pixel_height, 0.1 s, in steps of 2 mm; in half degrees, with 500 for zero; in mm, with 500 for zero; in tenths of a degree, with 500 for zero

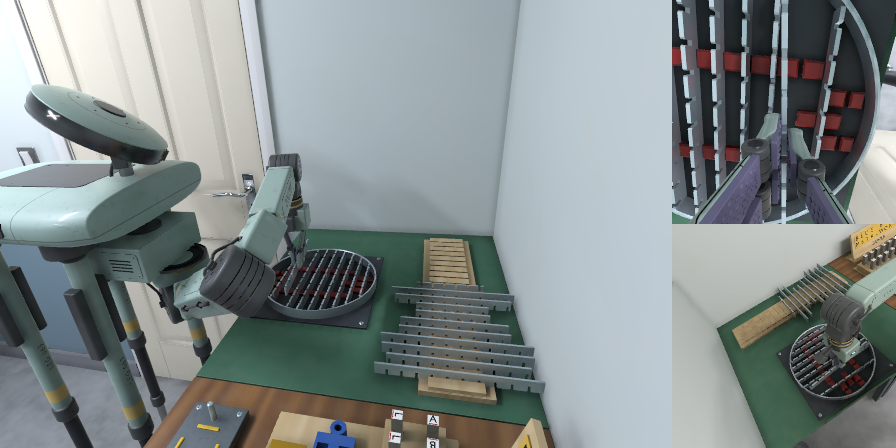R -135 488 873, 1 100 -1, -99 1 14, 4. Base. Camera 1444, -3 41 91, 100 7 0

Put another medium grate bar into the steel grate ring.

R293259476501510501496
